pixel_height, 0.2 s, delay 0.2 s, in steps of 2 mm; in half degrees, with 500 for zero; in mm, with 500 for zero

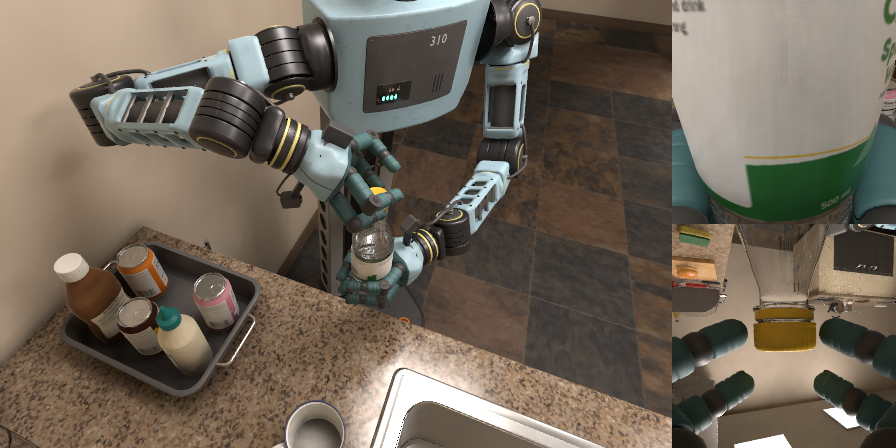R 77 341 358, 88 47 -4, 4 0 100, 37, tips 19 -27 111, 19 26 111, -19 26 111, -19 -26 111. L 20 520 335, -85 -1 -53, -53 5 85, 6, tips 19 10 131, 19 -13 129, -19 -11 129, -19 10 128. Camera 1608, 0 74 67, 100 0 0

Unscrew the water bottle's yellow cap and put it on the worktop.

R395193633500500500480t500510498i500490498m500490498r500510498 L347285544500500500494t500494498i500505499m500505498r500497499
